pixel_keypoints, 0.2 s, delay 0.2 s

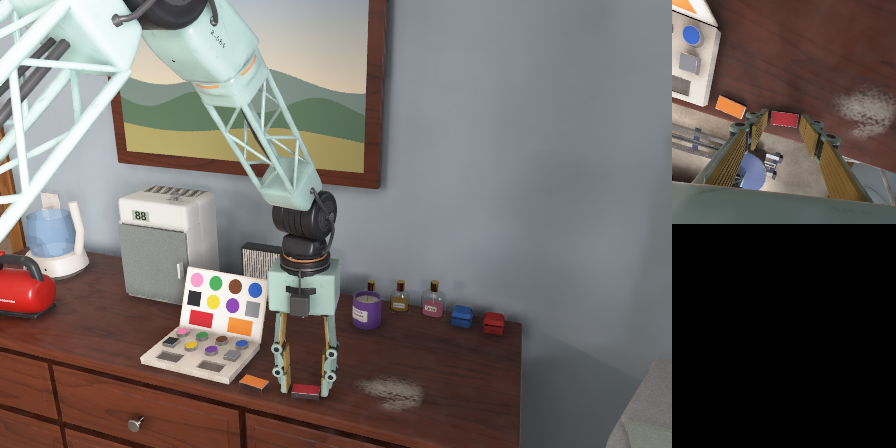R -58 298 1031, -2 94 33, 99 6 -12, 65. Camera 660, 1 -94 -33

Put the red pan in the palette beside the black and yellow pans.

R469650501451729500486734502
